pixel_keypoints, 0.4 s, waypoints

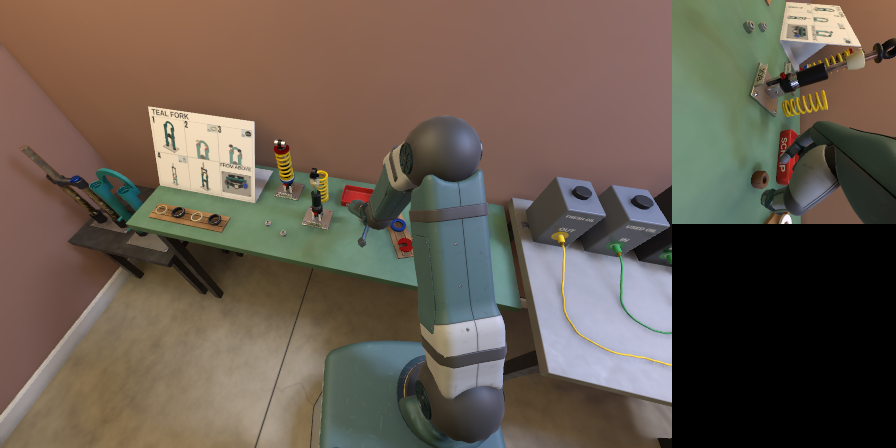R 100 -22 942, 36 27 89, -66 -60 45, 27, tips 15 18 125, 16 76 125, 6 44 75. Base. Camera 798, 0 -60 -80

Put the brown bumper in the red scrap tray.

R519480546533500543526491538t500501499i500500500m500500500
